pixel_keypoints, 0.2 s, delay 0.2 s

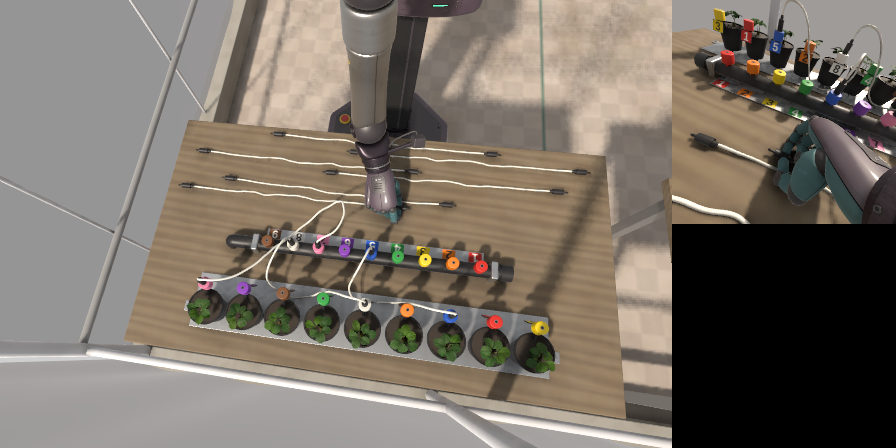R 157 -35 965, 43 33 84, -14 94 -30, 0, tips 18 36 105, 19 57 107, 7 43 66, -9 40 58, -21 40 53. Base. Camera 909, -7 -31 -95

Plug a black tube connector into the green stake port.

R545445482562469484561481484t504528480i507473479m500500498r499501499l500501499 B500500500
